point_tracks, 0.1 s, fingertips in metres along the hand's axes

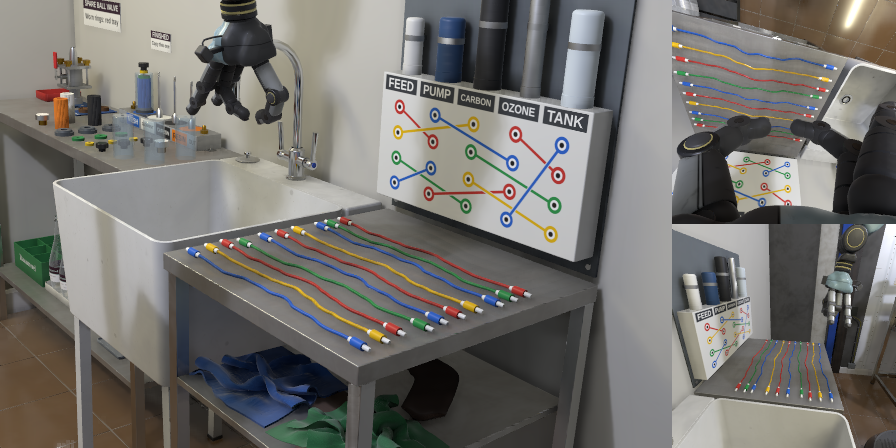R -147 -183 1523, 7 90 43, -75 -23 62, 23, tips 0 -28 158, 30 121 160, 0 18 160, -30 121 160. Base. Camera 1436, 5 -95 -30
0: (242.7, 50.0, 1.472)
1: (259.3, 120.0, 1.510)
2: (242.2, 116.0, 1.536)
3 thumb: (0.000, -0.028, 0.158)
4 index: (0.030, 0.121, 0.160)
5 middle: (0.000, 0.018, 0.160)
6 ring: (-0.030, 0.121, 0.160)
base: (0.000, 0.000, 0.000)

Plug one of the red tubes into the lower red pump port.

0: (243.3, 50.2, 1.472)
1: (258.6, 119.9, 1.512)
2: (243.5, 116.4, 1.535)
3 thumb: (0.000, -0.024, 0.158)
4 index: (0.030, 0.125, 0.157)
5 middle: (0.000, 0.018, 0.161)
6 ring: (-0.030, 0.125, 0.157)
base: (0.052, 0.000, 0.000)
